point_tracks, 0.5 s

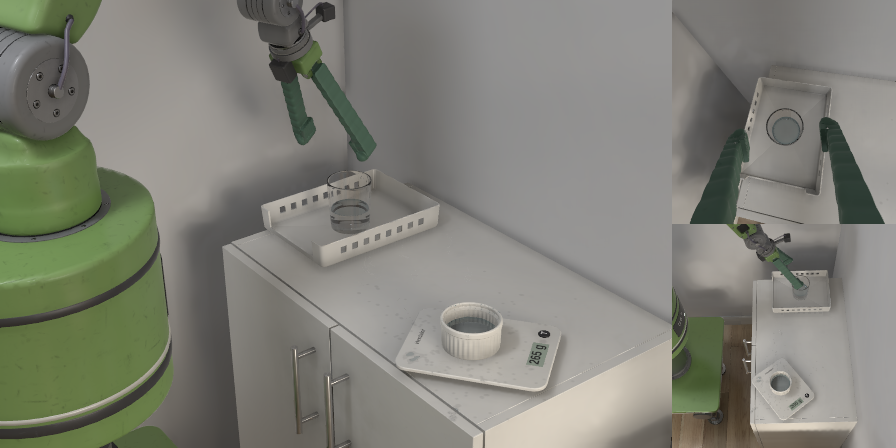R -2 -144 1921, 31 61 73, 80 26 -55, 108. Camera 937, -3 -89 -46
0: (311.3, 89.9, 1.834)
1: (304.6, 131.1, 1.956)
2: (363.9, 147.1, 1.886)

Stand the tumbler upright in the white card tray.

done
